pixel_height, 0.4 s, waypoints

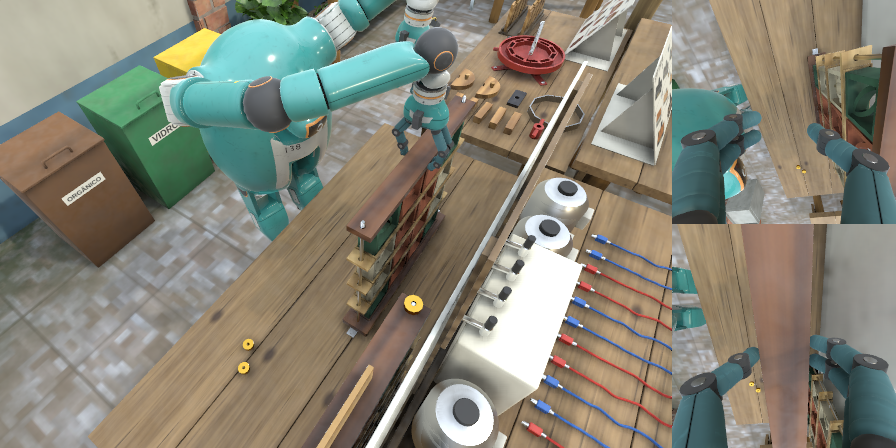R 165 585 626, 3 100 -1, 82 -3 -57, 53, tips 0 -35 145, 12 35 147, -12 35 146. L 156 562 866, -8 100 -2, 62 3 -78, 50, tips 0 35 145, 12 -33 146, -12 -33 146. Base. Camera 1049, -2 80 60, 100 3 0

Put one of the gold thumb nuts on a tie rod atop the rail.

R413147487500511500509t500496500i500503500m500504500 L403081487500500500501t500500500i500500500m500500500 B500500500
